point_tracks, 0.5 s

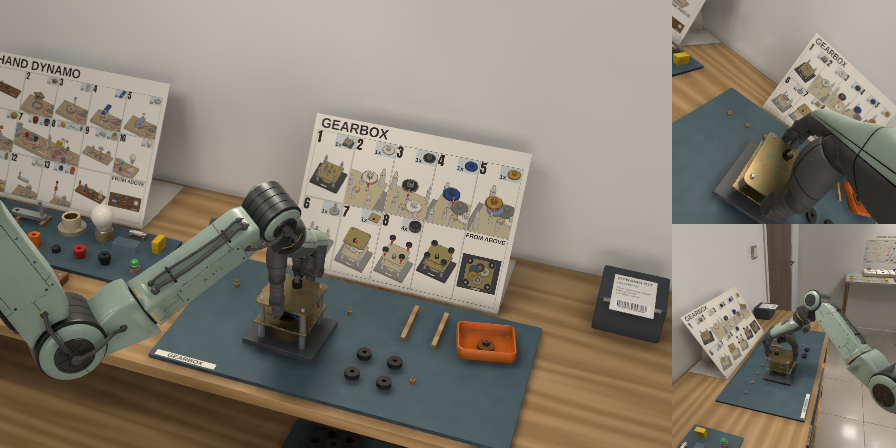R -76 114 1661, -4 85 52, 37 -47 80, 91, tips 20 3 149, 31 113 151, 8 113 150, -13 51 67. Camera 1944, 4 -85 -53
0: (291.2, 230.1, 1.598)
1: (276.7, 307.4, 1.616)
2: (303.3, 273.0, 1.705)
3: (0.020, 0.003, 0.149)
4: (0.031, 0.113, 0.151)
5: (0.008, 0.113, 0.150)
6: (-0.013, 0.051, 0.067)

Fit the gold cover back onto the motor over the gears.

0: (290.8, 231.9, 1.599)
1: (275.3, 310.5, 1.614)
2: (303.9, 273.4, 1.710)
3: (0.020, -0.002, 0.149)
4: (0.031, 0.118, 0.151)
5: (0.008, 0.117, 0.150)
6: (-0.013, 0.052, 0.067)
